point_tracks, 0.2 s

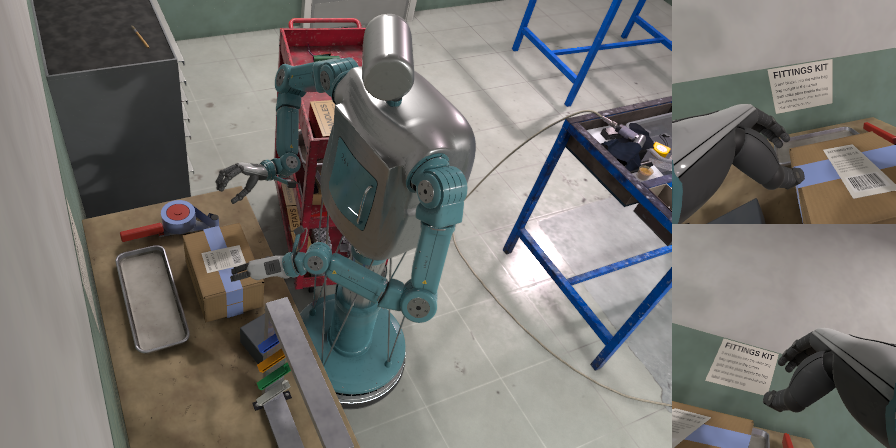R -317 -91 1785, -62 76 -19, -50 -57 -66, 45, tips 15 17 125, 21 77 126, 4 77 125. L -245 129 1637, -59 20 78, 77 -16 62, 45, tips 15 -16 124, 21 -77 125, 4 -77 125. Base. Camera 1526, 11 -67 -73
0: (253.8, 162.1, 1.808)
1: (234.2, 198.8, 1.807)
2: (220.7, 185.5, 1.764)
3: (0.015, 0.017, 0.125)
4: (0.021, 0.077, 0.126)
5: (0.004, 0.077, 0.125)
10: (266.6, 263.9, 1.543)
11: (254.7, 268.1, 1.657)
12: (233.9, 273.1, 1.617)
13: (0.015, -0.016, 0.124)
14: (0.021, -0.077, 0.125)
15: (0.004, -0.077, 0.125)
base: (0.000, 0.000, 0.000)

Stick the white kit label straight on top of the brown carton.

done
